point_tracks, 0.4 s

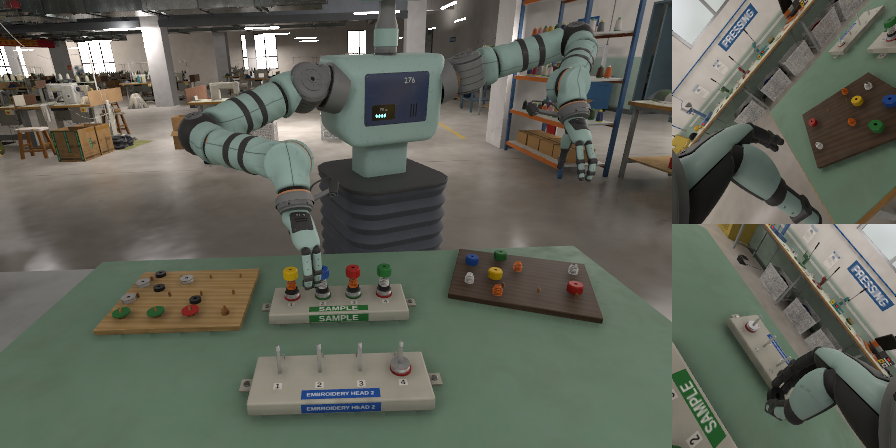R -43 92 687, 3 92 38, 21 37 -91, 15, tips 13 24 104, 20 50 106, 5 53 105. L 530 -121 919, 4 93 37, -1 -37 93, 81, tips 13 10 103, 18 -89 104, 3 -90 105. Base. Camera 457, -3 -93 -37
0: (305.6, 211.0, 0.641)
1: (308.0, 272.7, 0.703)
2: (311.1, 283.0, 0.671)
3: (0.013, 0.024, 0.104)
4: (0.020, 0.050, 0.106)
5: (0.005, 0.053, 0.105)
10: (580.8, 114.5, 0.874)
11: (559.1, 164.0, 0.966)
12: (583.5, 175.3, 0.872)
13: (0.013, 0.010, 0.103)
14: (0.018, -0.089, 0.104)
15: (0.003, -0.090, 0.105)
base: (0.000, 0.000, 0.000)

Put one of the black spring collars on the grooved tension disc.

0: (355.4, 226.4, 0.581)
1: (353.5, 295.6, 0.635)
2: (359.1, 302.3, 0.617)
3: (0.014, 0.037, 0.101)
4: (0.019, 0.044, 0.104)
5: (0.005, 0.048, 0.103)
